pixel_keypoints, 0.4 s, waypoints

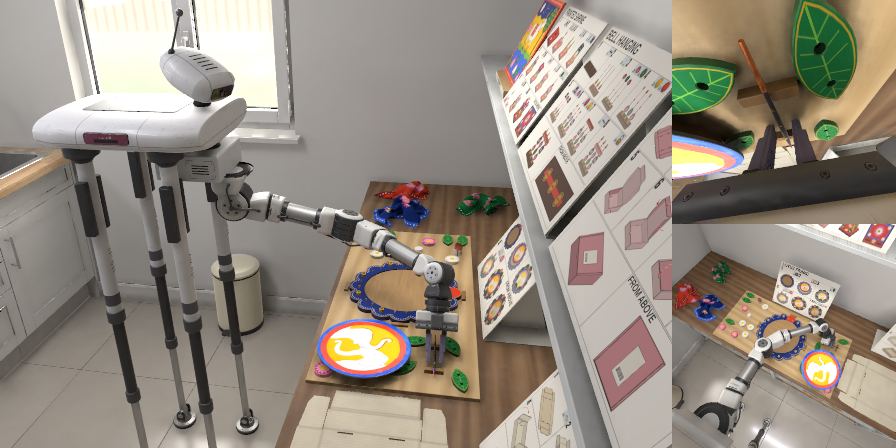R 261 355 1514, -9 98 -18, 98 6 -17, 22. Base. Camera 1005, -2 -90 -43

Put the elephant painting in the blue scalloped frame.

R601603500
